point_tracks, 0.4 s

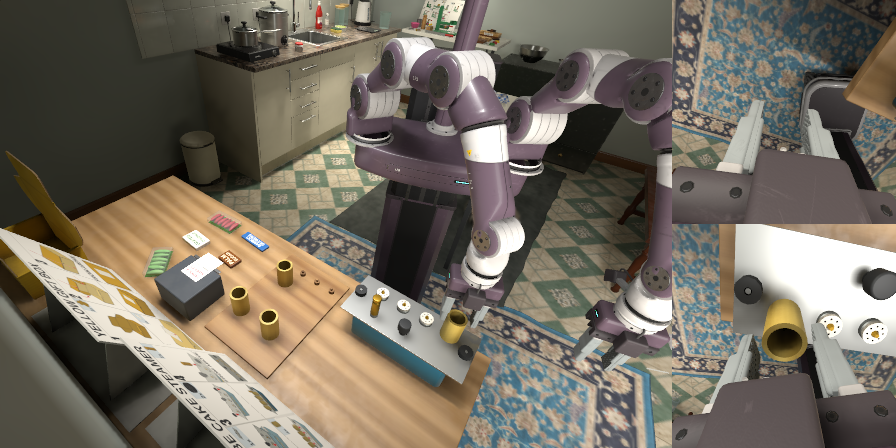R 259 192 720, -6 77 63, -96 -21 16, 52. L 487 250 646, -6 77 64, -93 -28 25, 38. Base. Camera 746, 6 -77 -64
0: (476.3, 276.1, 0.644)
1: (475.4, 318.8, 0.715)
2: (440.6, 310.1, 0.726)
10: (632.5, 317.9, 0.569)
11: (576.3, 349.7, 0.653)
12: (610.4, 361.3, 0.638)
base: (0.000, 0.000, 0.000)

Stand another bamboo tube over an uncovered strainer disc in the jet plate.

0: (449.7, 246.7, 0.635)
1: (451.4, 292.9, 0.705)
2: (416.5, 284.5, 0.717)
10: (632.2, 317.3, 0.569)
11: (576.2, 349.2, 0.653)
12: (610.3, 360.7, 0.639)
